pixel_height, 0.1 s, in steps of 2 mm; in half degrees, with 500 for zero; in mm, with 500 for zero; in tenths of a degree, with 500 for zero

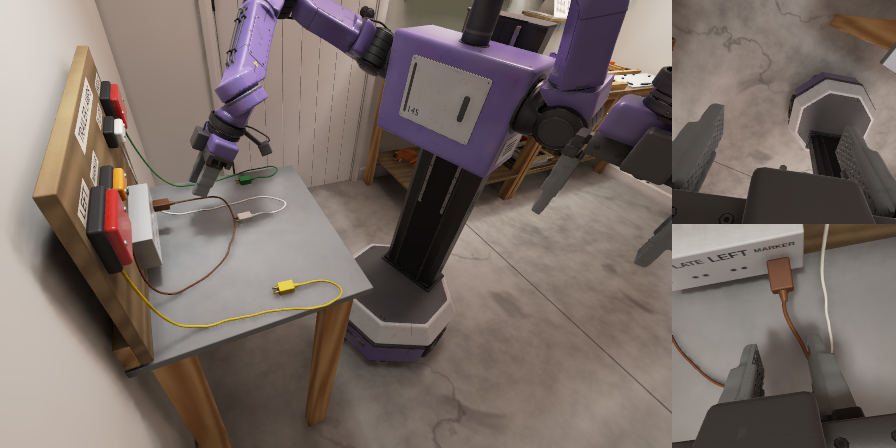R -244 414 557, -45 86 -23, -44 0 90, 38. L 302 204 261, 0 100 0, -71 0 70, 94. Base. Camera 1289, 7 66 74, 99 -10 0

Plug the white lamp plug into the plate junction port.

R232186428500497499501 L592223542 B500500500
